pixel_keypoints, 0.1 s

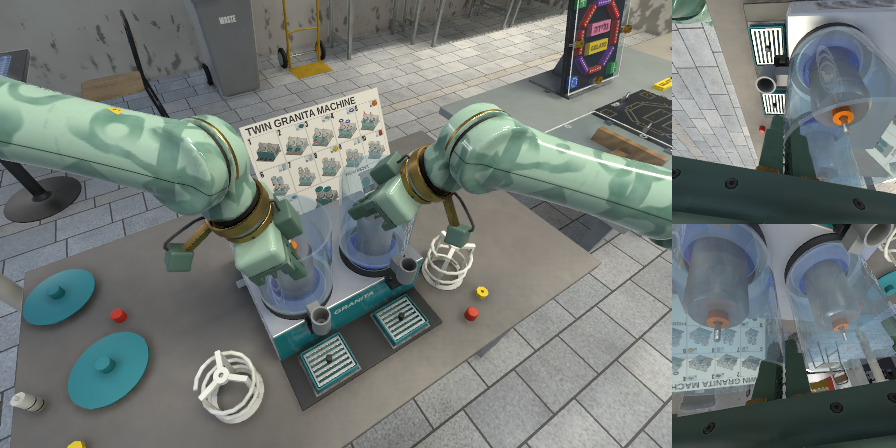R 37 -23 491, -55 26 79, -52 64 -57, 5. L -56 61 441, 34 55 77, -26 -73 64, 4. Base. Head 0 49. Camera 656, 0 -66 -75

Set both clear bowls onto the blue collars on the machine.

R578449529525481521519494528 L413499512458559507460576514 B500500500 E500500
